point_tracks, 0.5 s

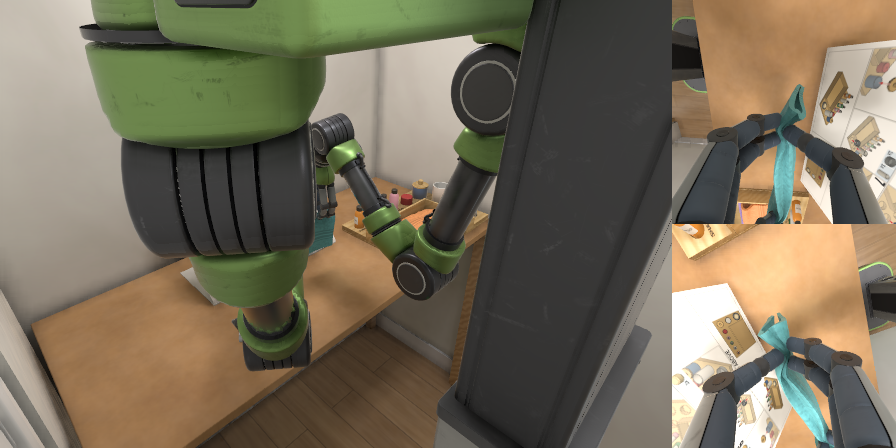R -35 -31 1035, 2 87 50, 43 44 -79, 1, tips 0 -8 141, 12 11 145, -12 10 145. L -164 32 930, 2 87 50, -69 -35 63, 0, tips 0 7 142, 12 -10 145, -12 -9 145. Base. Camera 677, -2 -87 -50
0: (319.5, 167.1, 0.976)
1: (319.6, 209.2, 1.044)
2: (323.0, 212.7, 1.027)
3: (0.000, -0.008, 0.141)
4: (0.012, 0.011, 0.145)
5: (-0.012, 0.010, 0.145)
10: (258.0, 189.6, 0.870)
11: (261.3, 235.4, 0.936)
12: (266.3, 238.6, 0.923)
13: (0.000, 0.007, 0.142)
14: (0.012, -0.010, 0.145)
15: (-0.012, -0.009, 0.145)
base: (0.000, 0.000, 0.000)

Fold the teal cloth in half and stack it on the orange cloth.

0: (319.6, 166.8, 0.976)
1: (319.8, 209.0, 1.043)
2: (323.0, 212.3, 1.028)
3: (0.000, 0.008, 0.133)
4: (0.012, -0.005, 0.138)
5: (-0.012, -0.006, 0.137)
10: (258.2, 189.1, 0.871)
11: (261.5, 234.9, 0.937)
12: (266.5, 238.1, 0.924)
13: (0.000, -0.009, 0.133)
14: (0.012, 0.007, 0.137)
15: (-0.012, 0.007, 0.137)
